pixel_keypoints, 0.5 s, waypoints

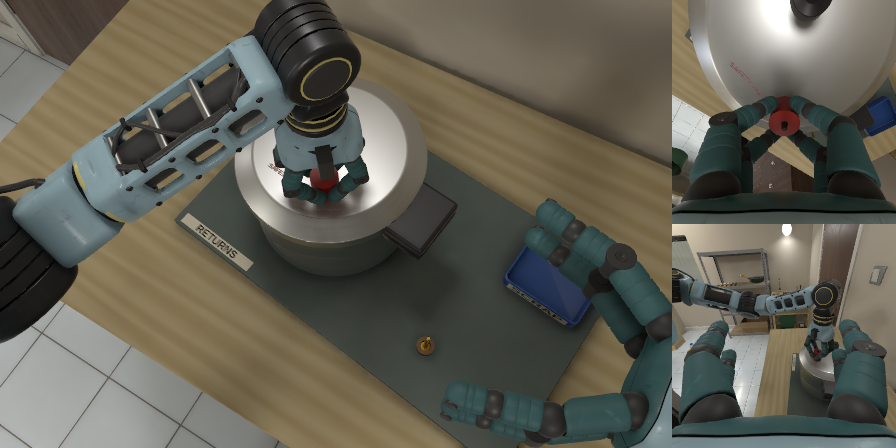R 110 56 375, -86 -42 30, 51 -78 36, 112, tips 19 -66 131, 19 66 131, -19 66 131, -19 -66 131. L -13 -49 671, 4 40 92, 98 -19 4, 10, tips 19 13 130, 19 -14 131, -19 -8 131, -19 8 131. Base. Camera 807, -5 -40 -92

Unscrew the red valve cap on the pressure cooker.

R864778500627770500712508500 L480345500499430500476436500t499499500i500501500m500499500r500500500 B500500500
